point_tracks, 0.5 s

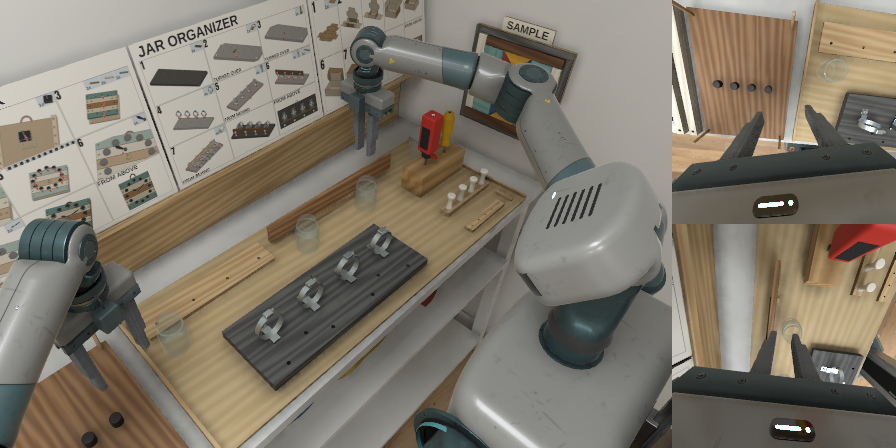R 73 -193 1247, 1 73 69, 70 49 -52, 28. L -345 218 796, 0 73 68, 51 -59 63, 77. Base. Camera 887, 0 -73 -68
0: (365.8, 103.5, 1.165)
1: (357.4, 142.4, 1.260)
2: (371.2, 150.0, 1.235)
10: (95.0, 314.1, 0.714)
11: (142.3, 337.3, 0.826)
12: (95.1, 383.4, 0.766)
base: (0.000, 0.000, 0.000)

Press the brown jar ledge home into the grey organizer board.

0: (333.0, 135.9, 1.193)
1: (326.7, 171.5, 1.288)
2: (339.7, 179.7, 1.263)
10: (94.6, 314.2, 0.714)
11: (142.0, 337.4, 0.827)
12: (94.8, 383.5, 0.766)
